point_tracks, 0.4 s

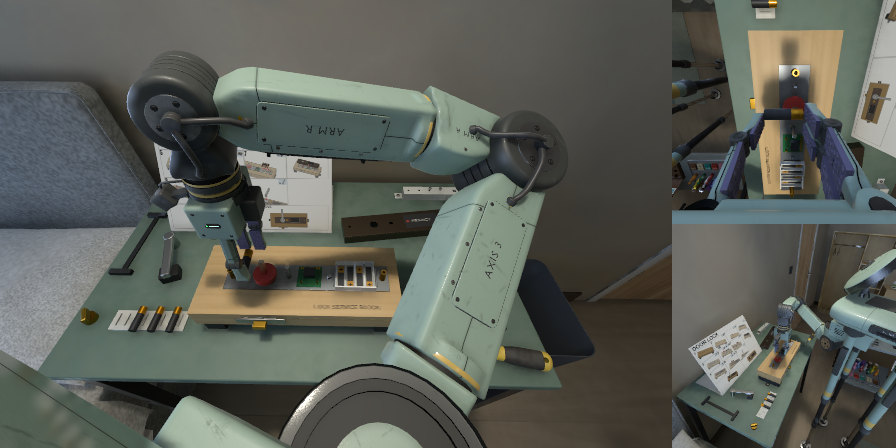R -144 51 429, -1 67 75, 3 -75 67, 49. Base. Head 22 48. Camera 536, 0 -67 -74
0: (222.9, 200.4, 0.339)
1: (239.9, 273.5, 0.406)
2: (250.6, 238.1, 0.452)
base: (0.000, 0.000, 0.000)
head: (0.383, 0.839)

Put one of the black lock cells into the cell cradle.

0: (307.9, 187.5, 0.338)
1: (312.0, 260.6, 0.408)
2: (315.0, 230.8, 0.447)
head: (0.380, 0.838)
